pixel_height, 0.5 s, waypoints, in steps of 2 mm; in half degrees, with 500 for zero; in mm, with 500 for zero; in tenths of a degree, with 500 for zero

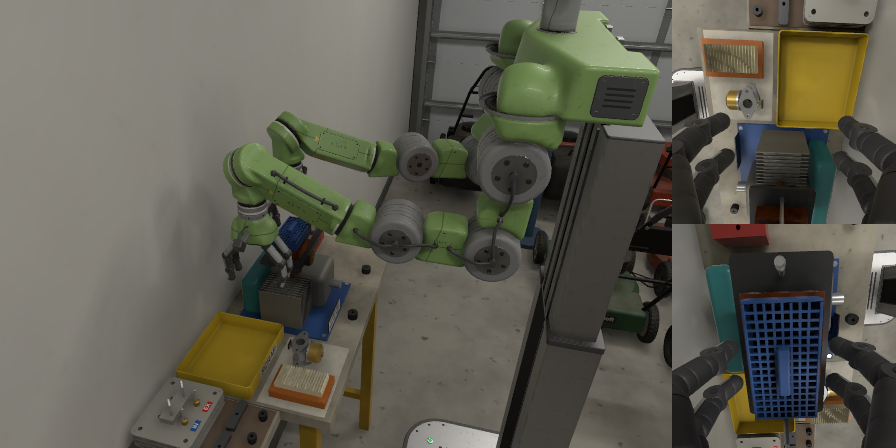R -106 673 1101, 0 100 0, 96 0 -30, 79, tips 18 -47 147, 18 48 147, -18 47 147, -18 -47 147. L -162 662 897, 1 100 0, -97 1 26, 94, tips 18 55 147, 18 -55 147, -18 -55 147, -18 56 147. Base. Camera 1771, 0 51 86, 100 0 0

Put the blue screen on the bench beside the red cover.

R292228547500500500482t500508500i500490500m500490500r500509500 L258273554500500500501t500500500i500499501m500500500r500500500 B500500500
